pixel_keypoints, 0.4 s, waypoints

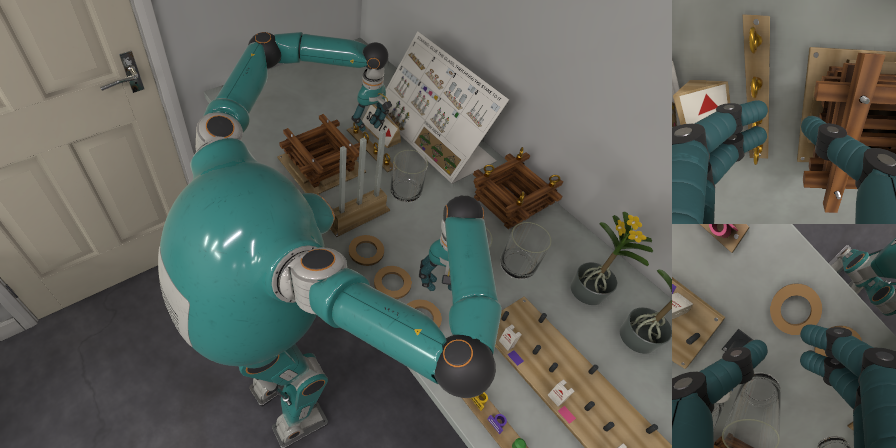R 237 132 1146, -1 64 77, -97 -18 14, 25, tips 0 -22 146, 12 21 147, -12 20 146. L 100 -305 1575, -2 63 78, -85 40 -35, 26, tips 0 22 145, 12 -21 147, -12 -21 147. Base. Camera 1178, 1 -63 -78

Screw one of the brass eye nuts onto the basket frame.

R614539500613590500596584500t500501500i500500500m500500500 L545323539534374537549364538t500500500i500500500m500500500 B500500500
